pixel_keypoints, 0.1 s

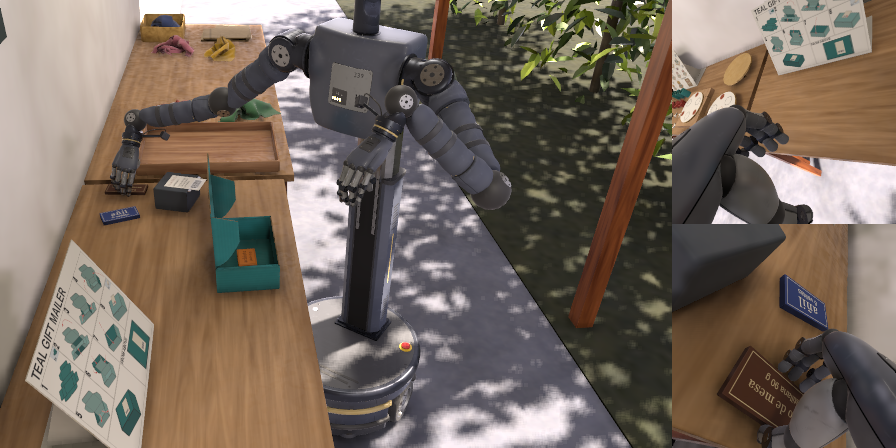R -687 -122 2104, -24 83 50, 7 53 -85, 58, tips 15 9 124, 21 82 126, 4 81 125, -13 73 122, -28 67 109. L 48 -73 1438, -5 85 53, 71 -34 62, 68, tips 15 -5 125, 21 -88 126, 4 -88 126, -13 -89 122, -27 -90 108. Base. Camera 1062, 5 -85 -53

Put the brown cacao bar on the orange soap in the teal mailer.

R297397501296438499292452503t500501500i501496500m500500500r500500500l500495500 L524379500534441501506461499t500500500i500500500m500500500r500500500l500500500 B500500500
